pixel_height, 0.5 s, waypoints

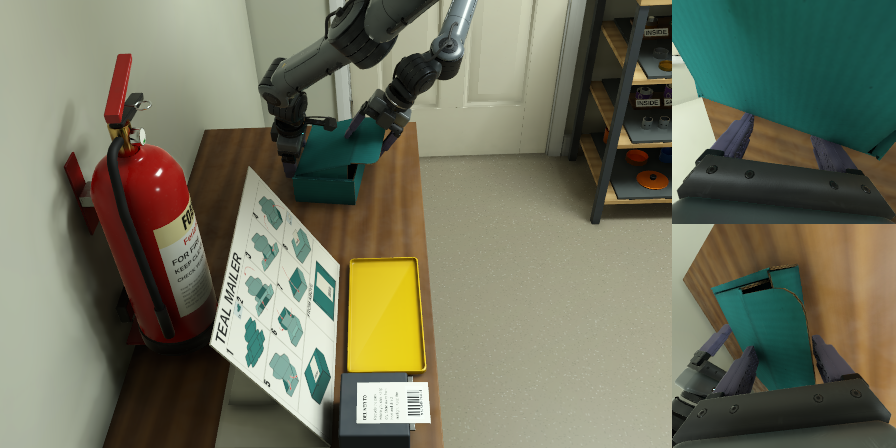R 4 933 1368, -57 82 3, 80 56 -19, 76. L -162 969 1369, -3 94 35, -20 34 -92, 80. Base. Camera 1025, -4 65 76, 100 7 0

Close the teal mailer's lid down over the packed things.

R345135107499500493500 L295157056500500500500 B500500500
